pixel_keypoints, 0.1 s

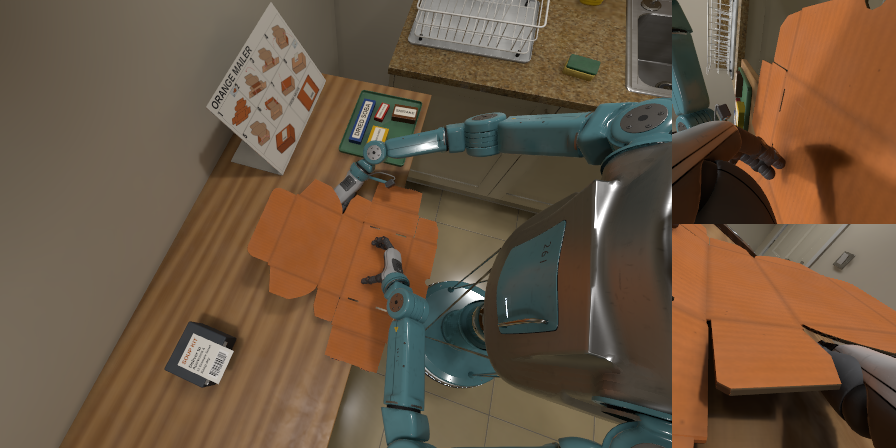R 7 -41 989, -18 54 82, -77 44 -46, 30, tips 56 104 75, 27 143 97, 4 153 102. L 100 106 865, -52 7 85, -35 89 -29, 95, tips 13 10 124, 20 -101 125, 4 -100 125. Base. Camera 1762, -7 -38 -92

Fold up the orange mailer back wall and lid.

R508443500508474502493485498t502499500i500500500m500499501 L563560512529583514539533509t511489503i504502501m500500500 B500500500
